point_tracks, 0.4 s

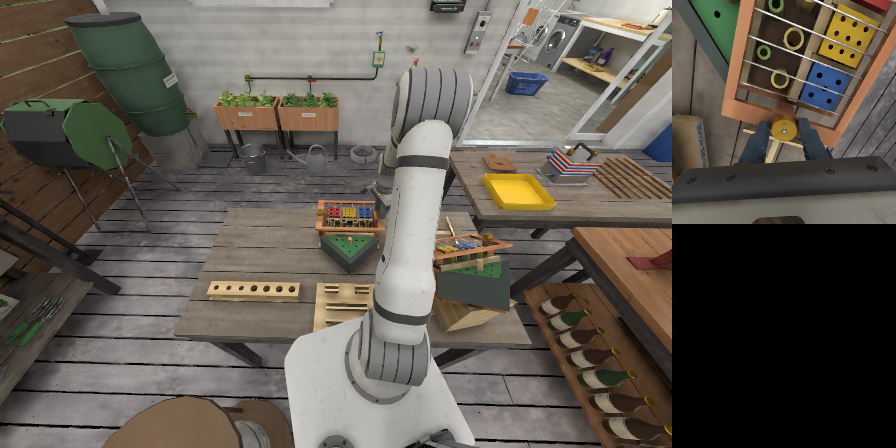R 173 -46 875, 1 63 77, -38 -71 59, 37. Base. Head -17 50. Camera 789, 0 -65 -76
0: (384.2, 188.0, 0.783)
1: (383.0, 216.2, 0.859)
2: (375.7, 206.3, 0.892)
base: (0.000, 0.000, 0.000)
head: (-0.299, 0.868)

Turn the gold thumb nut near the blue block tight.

0: (384.3, 187.8, 0.783)
1: (384.8, 213.1, 0.869)
2: (373.8, 209.1, 0.883)
